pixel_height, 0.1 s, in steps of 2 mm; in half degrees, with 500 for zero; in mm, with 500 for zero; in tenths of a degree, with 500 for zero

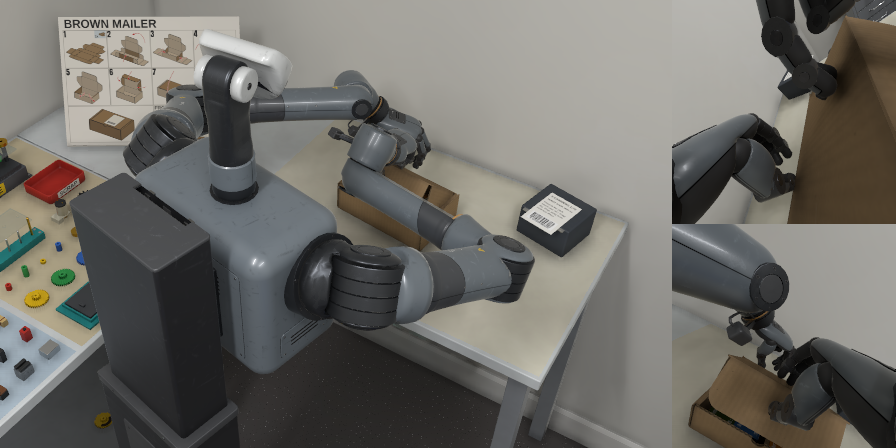R 135 1082 1380, -3 96 29, 61 -21 76, 34, tips 17 22 123, 26 72 124, 6 72 124, -13 40 64. L 189 1160 1499, 15 99 6, -99 14 6, 21, tips 16 -28 123, 25 -65 125, 6 -65 125, -13 -40 67. Base. Camera 2035, 2 67 74, 100 -2 0

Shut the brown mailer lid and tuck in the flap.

R388165475503500499494t500505499i500498500m500498500r500501499 L406160436500500500501t501500500i500500500m500500500r500500500 B500500500
